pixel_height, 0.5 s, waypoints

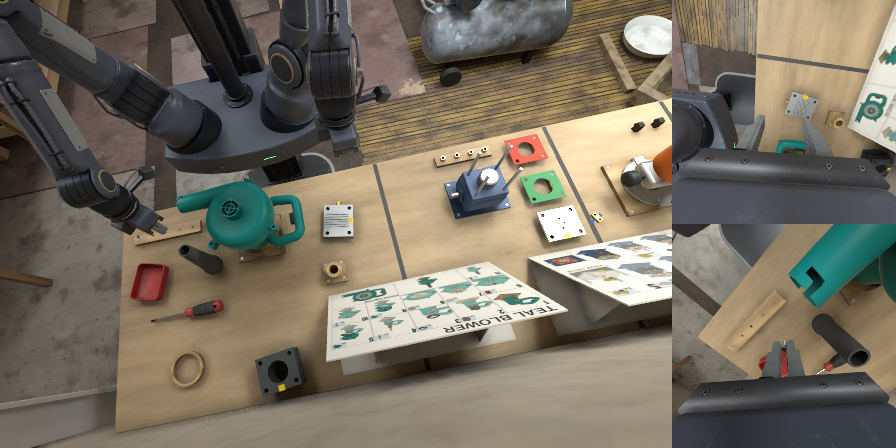R -515 735 277, 0 100 -1, 88 0 -48, 8. L -50 640 404, 0 100 0, 22 0 -97, 54. Base. Camera 888, -10 93 34, 99 10 0

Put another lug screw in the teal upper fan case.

R188229235500517499492 L342151248 B500500500
